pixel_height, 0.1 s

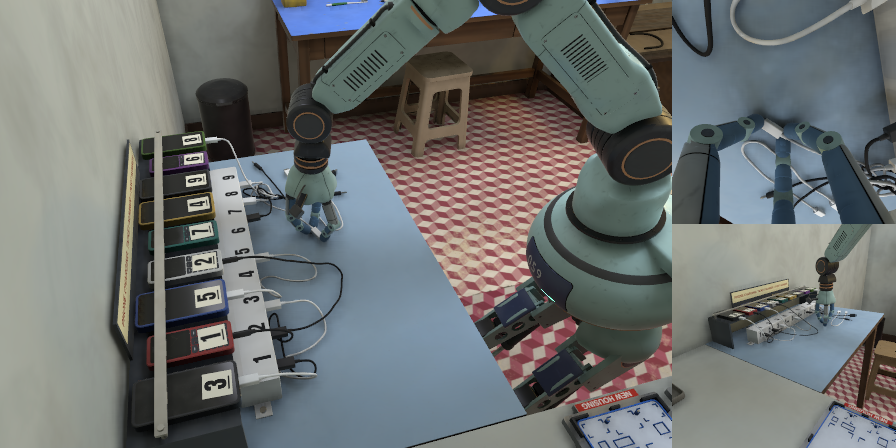R -50 656 736, -3 100 3, -72 -5 69, 19, tips 0 -34 147, 8 3 147, -8 3 147. Base. Camera 672, 0 66 75, 100 0 0

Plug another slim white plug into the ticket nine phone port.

R310225016497500497485t500506498i491496495m509496495 B500500500
